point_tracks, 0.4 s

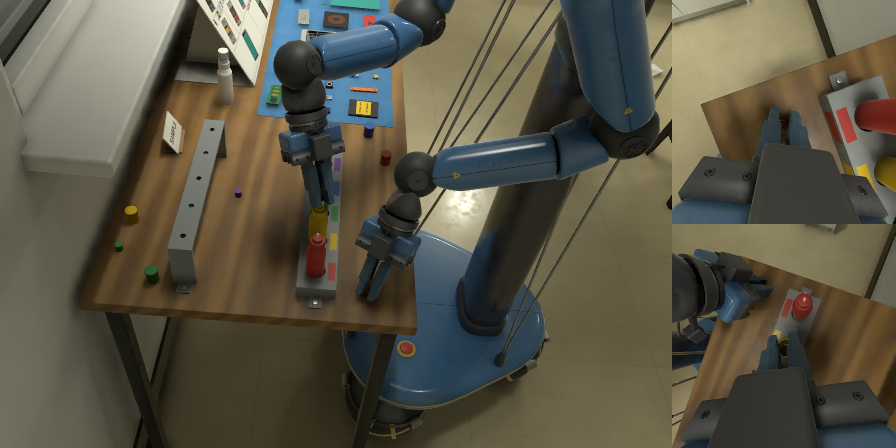R -25 -44 1044, 16 92 36, -88 30 -37, 13. L 57 115 1079, -34 88 35, -84 -45 31, 13. Base. Camera 891, 8 -67 -74
0: (308.1, 128.1, 1.001)
1: (329.1, 194.3, 1.050)
2: (312.0, 199.7, 1.038)
10: (392.6, 228.9, 1.037)
11: (359.3, 284.0, 1.084)
12: (375.4, 293.0, 1.074)
base: (0.000, 0.000, 0.000)

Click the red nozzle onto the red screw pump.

0: (309.1, 122.8, 0.996)
1: (332.2, 189.4, 1.046)
2: (307.5, 196.0, 1.030)
10: (388.2, 205.0, 1.001)
11: (357.9, 265.4, 1.045)
12: (368.0, 270.8, 1.038)
